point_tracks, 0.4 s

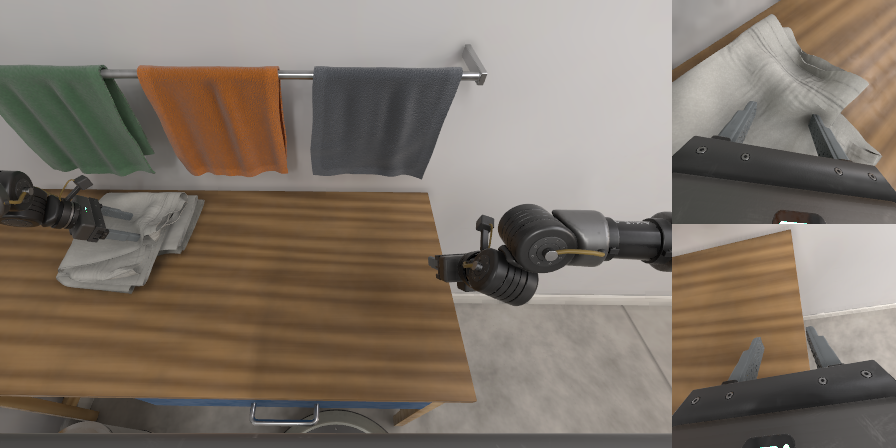R 250 82 685, -4 0 100, 100 -6 4, 60. L -538 6 800, 51 20 84, 57 65 -50, 74. Base. Head 0 52. Camera 1520, 0 -61 -79
0: (473.0, 267.5, 0.565)
1: (429.2, 260.7, 0.683)
2: (464.3, 258.5, 0.687)
10: (72.9, 214.9, 0.700)
11: (133.3, 237.5, 0.777)
12: (125.1, 213.9, 0.824)
base: (0.000, 0.000, 0.000)
head: (0.001, 0.909)

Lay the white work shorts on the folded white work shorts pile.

0: (473.1, 267.6, 0.565)
1: (429.3, 260.7, 0.683)
2: (464.3, 258.6, 0.686)
10: (78.9, 216.6, 0.703)
11: (138.5, 238.9, 0.779)
12: (130.1, 215.4, 0.827)
